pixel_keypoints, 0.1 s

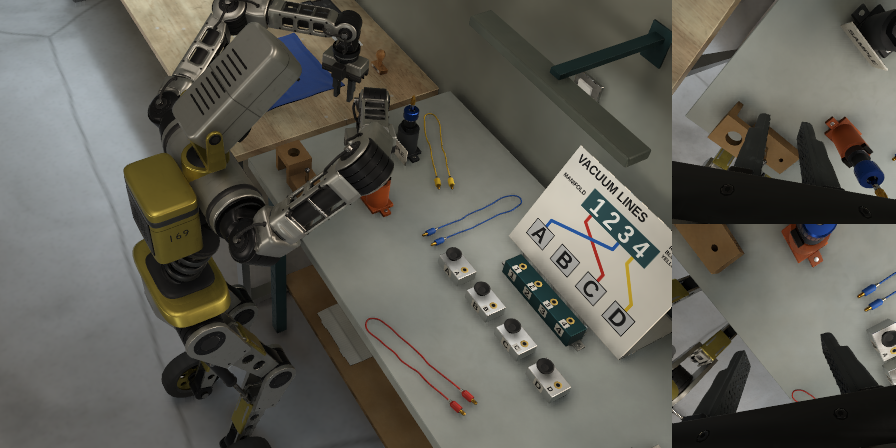R 73 -126 1832, -4 66 75, 98 -10 14, 70. L 20 -341 2034, -5 66 75, 86 40 -30, 28. Base. Camera 1530, 4 -66 -75

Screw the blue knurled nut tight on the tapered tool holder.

done
